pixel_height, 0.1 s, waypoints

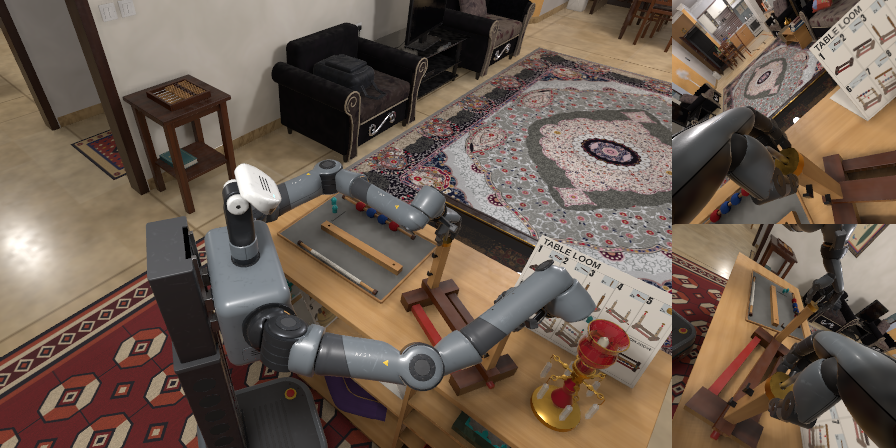R 464 931 688, 0 100 1, -37 -1 93, 31, tips 17 24 123, 26 73 124, 6 71 124, -13 41 63. L 354 929 988, 0 100 0, -74 1 -68, 31, tips 16 -25 123, 26 -74 124, 6 -71 124, -13 -40 64. Base. Camera 1223, 1 66 75, 100 -2 0

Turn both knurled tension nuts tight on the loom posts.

R508319292499500500485t502518496i499489498m500492498r500500498 L443238294500500500485t504475492i499516496m500514496r500500498 B501500500
